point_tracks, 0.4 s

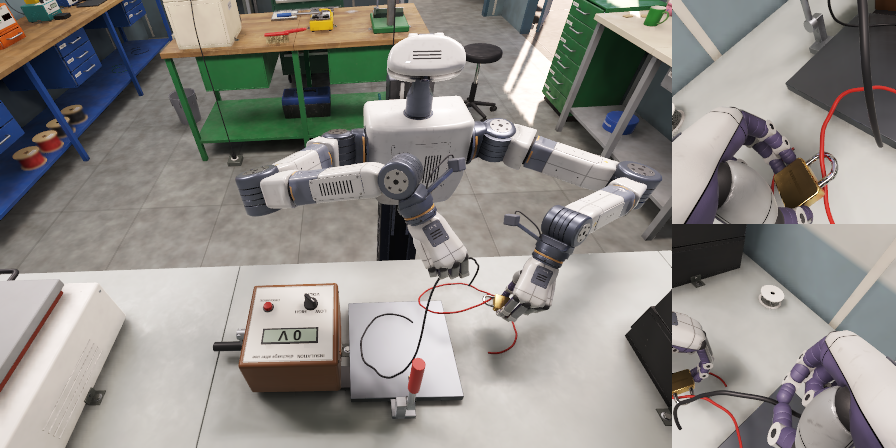R 229 90 726, 31 60 74, 38 63 -67, 0, tips 17 35 107, 20 48 108, 7 45 63, -10 43 56, -22 42 51. L 388 189 845, -16 63 76, 41 -66 63, 36, tips 16 -14 125, 23 -68 124, 8 -63 125, -10 -43 56, -22 -42 51. Base. Camera 1717, -6 -71 -70
0: (445.6, 233.5, 0.638)
1: (448.1, 265.0, 0.733)
2: (454.1, 272.2, 0.719)
3: (0.017, 0.035, 0.107)
4: (0.020, 0.048, 0.108)
5: (0.007, 0.045, 0.063)
6: (-0.010, 0.043, 0.056)
7: (-0.022, 0.042, 0.051)
10: (534.0, 278.1, 0.754)
11: (505.5, 295.5, 0.863)
12: (502.6, 315.1, 0.827)
13: (0.016, -0.014, 0.125)
14: (0.023, -0.068, 0.124)
15: (0.008, -0.063, 0.125)
16: (-0.010, -0.043, 0.056)
17: (-0.022, -0.042, 0.051)
base: (0.000, 0.000, 0.000)

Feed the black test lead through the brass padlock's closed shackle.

0: (462.0, 235.9, 0.618)
1: (462.4, 268.0, 0.713)
2: (468.9, 275.5, 0.699)
3: (0.021, 0.059, 0.091)
4: (0.025, 0.029, 0.089)
10: (534.2, 277.9, 0.753)
11: (505.2, 297.8, 0.857)
12: (503.1, 312.3, 0.831)
13: (0.015, -0.034, 0.122)
14: (0.023, -0.069, 0.124)
15: (0.006, -0.047, 0.117)
16: (-0.011, -0.042, 0.056)
17: (-0.021, -0.041, 0.052)
